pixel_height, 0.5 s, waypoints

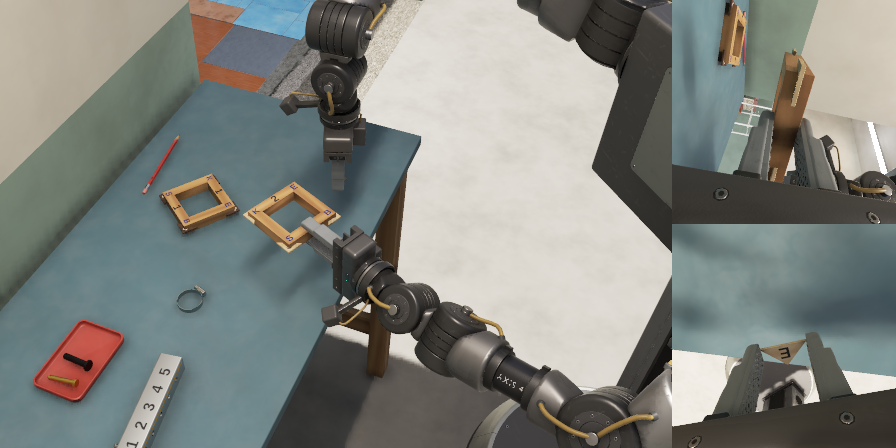R 11 916 988, 0 100 -3, 3 3 100, 38. L -33 890 827, -70 0 72, 0 -100 0, 19. Camera 1014, 1 73 69, 100 -1 0

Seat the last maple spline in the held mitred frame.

R311165125497388506490 L310230124500500500481
